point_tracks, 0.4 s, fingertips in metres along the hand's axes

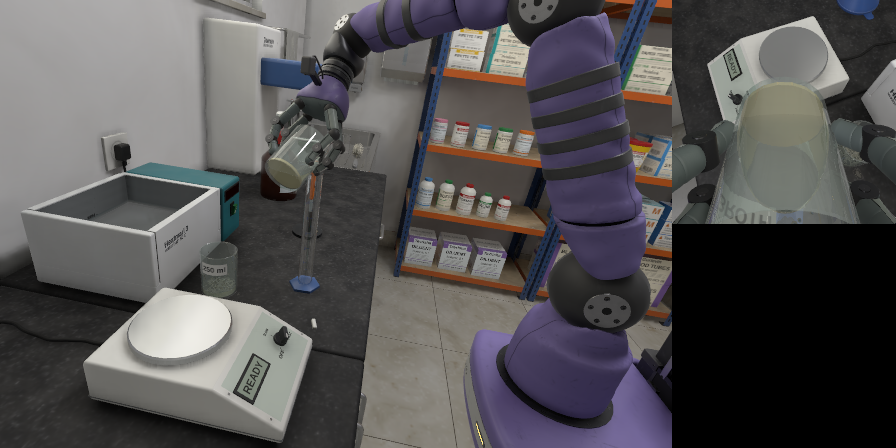R -65 -110 613, -39 90 -19, -87 -29 40, 55, tips 19 -35 146, 18 36 146, -18 31 146, -18 -33 146. Camera 448, 11 -90 -41
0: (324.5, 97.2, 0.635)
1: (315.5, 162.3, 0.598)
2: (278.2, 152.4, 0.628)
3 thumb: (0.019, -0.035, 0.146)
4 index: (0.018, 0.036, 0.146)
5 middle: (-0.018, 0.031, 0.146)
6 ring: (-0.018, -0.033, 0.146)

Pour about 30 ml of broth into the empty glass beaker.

0: (324.6, 96.9, 0.635)
1: (311.8, 161.0, 0.601)
2: (281.7, 153.1, 0.625)
3 thumb: (0.018, -0.012, 0.140)
4 index: (0.018, 0.004, 0.137)
5 middle: (-0.018, 0.000, 0.136)
6 ring: (-0.018, -0.002, 0.136)
